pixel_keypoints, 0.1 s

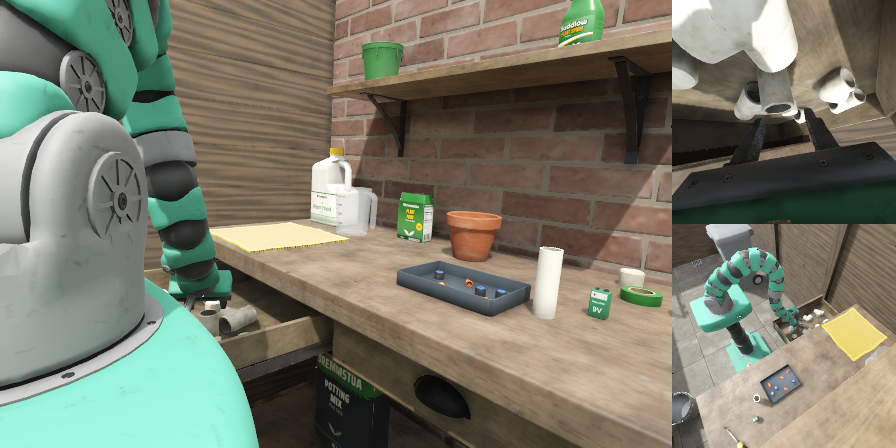R -277 170 854, -16 52 84, -98 -1 -18, 55. Camera 398, 4 -99 -16

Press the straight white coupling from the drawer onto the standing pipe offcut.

R366597502391628502355629502
